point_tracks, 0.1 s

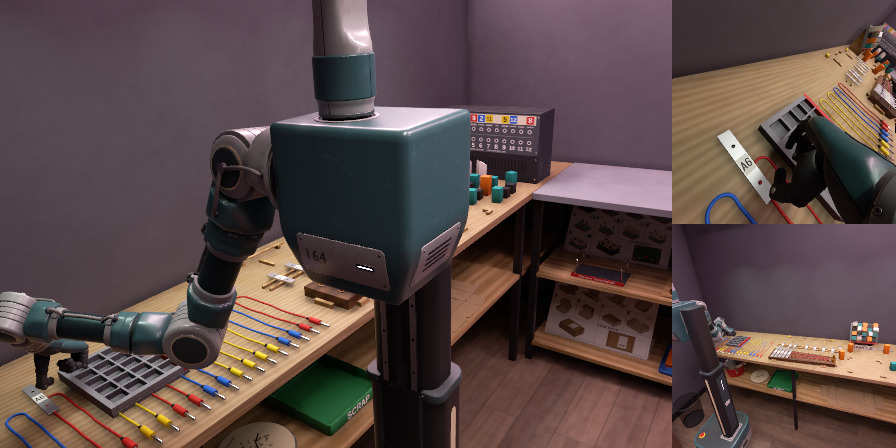R -559 317 1084, -8 95 31, 31 -27 91, 18, tips 17 24 107, 17 70 108, 6 44 74, -10 41 66, -21 39 60. Base. Camera 670, -6 -94 -34
0: (54.8, 326.5, 1.048)
1: (52.1, 384.2, 1.067)
2: (66.7, 374.2, 1.102)
3: (0.017, 0.024, 0.107)
4: (0.017, 0.070, 0.108)
5: (0.006, 0.044, 0.074)
6: (-0.010, 0.041, 0.066)
7: (-0.021, 0.039, 0.060)
base: (0.000, 0.000, 0.000)

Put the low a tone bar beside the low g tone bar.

0: (42.3, 332.6, 1.040)
1: (41.5, 388.6, 1.067)
2: (58.5, 378.3, 1.099)
6: (-0.010, 0.041, 0.065)
